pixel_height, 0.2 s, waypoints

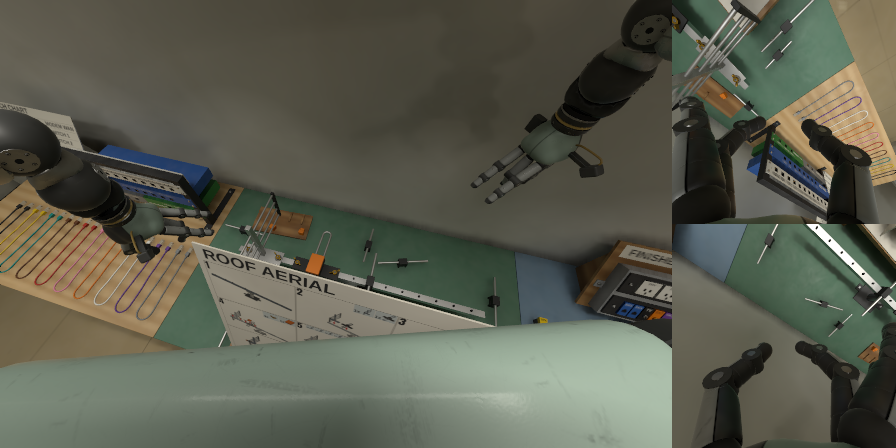R 407 432 376, 0 100 0, -92 0 -38, 26, tips 0 -23 145, 23 102 129, 0 21 146, -23 102 129. L -387 512 259, -4 99 9, -86 2 -51, 41, tips 0 30 145, 23 -93 137, 0 -29 146, -23 -103 129. Base. Camera 846, 0 85 52, 100 0 0

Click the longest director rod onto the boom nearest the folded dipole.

R516180414500500500499t500501500i500500500m500500500r500500501 L173248315505536501501t500500500i500496496m500500500r500501500 B500500500
